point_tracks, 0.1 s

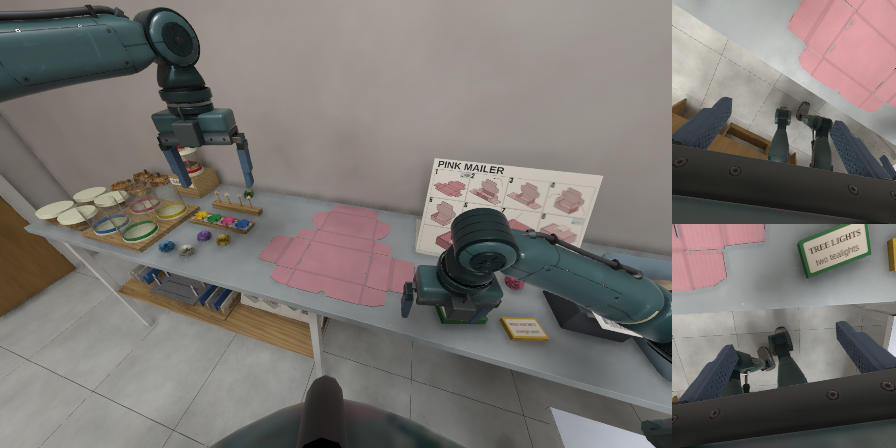R 191 165 417, 7 70 71, 99 3 -13, 110. L -229 -85 432, 0 79 61, 100 -3 3, 110. Base. Camera 527, 0 -79 -61
0: (457.7, 277.7, 0.332)
1: (401.6, 309.0, 0.426)
2: (475.0, 314.6, 0.409)
10: (192.0, 110.5, 0.358)
11: (250.5, 178.1, 0.434)
12: (181.9, 179.4, 0.430)
base: (0.000, 0.000, 0.000)

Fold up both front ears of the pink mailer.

0: (457.2, 277.4, 0.333)
1: (401.4, 308.9, 0.427)
2: (474.6, 314.4, 0.409)
10: (192.2, 110.8, 0.360)
11: (250.5, 178.2, 0.435)
12: (182.2, 179.5, 0.431)
base: (0.042, 0.029, -0.047)
